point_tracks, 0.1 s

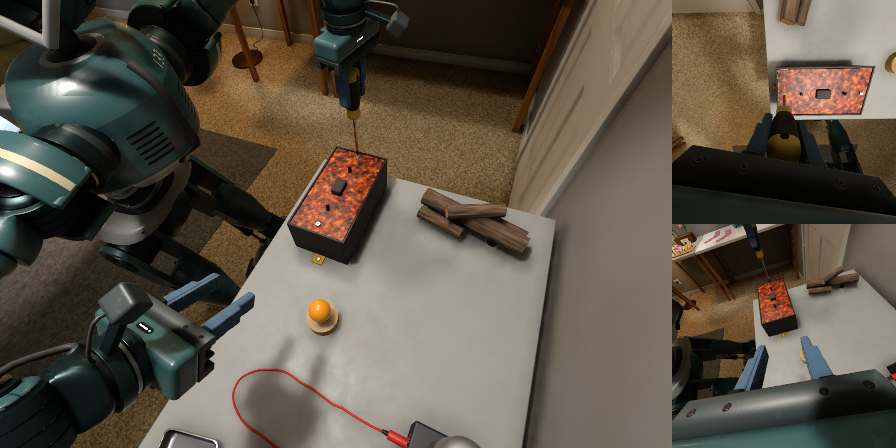R -134 86 406, 45 -30 84, 87 36 -34, 46. L 30 -241 611, 11 55 83, -63 68 -37, 33. Base. Camera 628, -11 -56 -82
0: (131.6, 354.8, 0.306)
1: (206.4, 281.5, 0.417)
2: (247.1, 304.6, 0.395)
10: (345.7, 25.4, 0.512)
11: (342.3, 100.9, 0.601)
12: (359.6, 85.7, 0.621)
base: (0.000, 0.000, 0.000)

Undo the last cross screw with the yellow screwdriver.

0: (131.6, 354.8, 0.306)
1: (206.4, 281.6, 0.418)
2: (247.1, 304.6, 0.395)
10: (346.1, 25.3, 0.512)
11: (346.2, 94.7, 0.610)
12: (356.3, 91.5, 0.612)
